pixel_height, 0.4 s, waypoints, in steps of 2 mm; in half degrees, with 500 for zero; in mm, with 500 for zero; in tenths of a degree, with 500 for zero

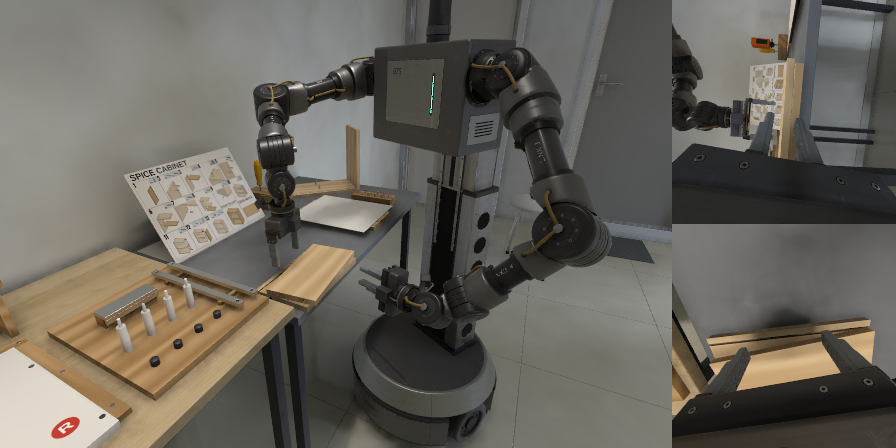R -152 476 885, 0 100 0, 39 0 92, 100. L 62 506 804, -67 2 74, -9 99 -11, 28. Base. Camera 1279, -1 40 91, 100 3 0

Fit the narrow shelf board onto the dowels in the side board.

R285252402 L363280382512501489500 B500500500
